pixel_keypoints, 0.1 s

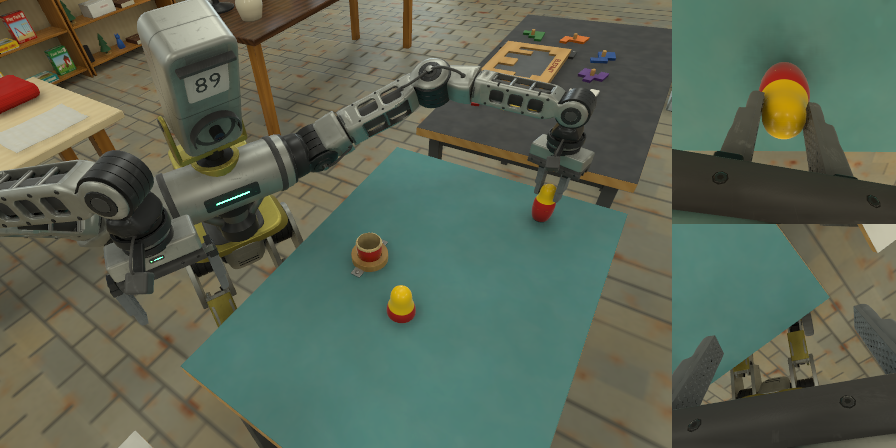R -224 106 611, 10 72 69, -88 39 -27, 110. L 480 -72 944, 10 72 69, -66 -47 58, 34. Base. Camera 730, -10 -72 -69

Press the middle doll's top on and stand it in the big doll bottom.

R313521500389579500301636500 L726374486703436484721448490 B500500500
